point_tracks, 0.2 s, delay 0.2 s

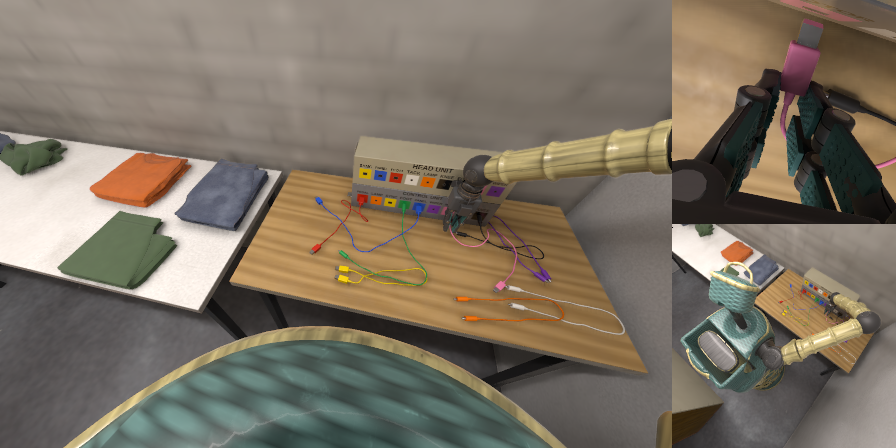R 403 0 851, 0 64 77, 97 18 -15, 17. Base. Camera 702, 0 -65 -76
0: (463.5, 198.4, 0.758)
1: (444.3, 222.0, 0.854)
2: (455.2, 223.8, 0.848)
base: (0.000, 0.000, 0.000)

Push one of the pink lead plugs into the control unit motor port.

0: (462.6, 195.0, 0.768)
1: (446.3, 220.2, 0.859)
2: (452.4, 221.2, 0.855)
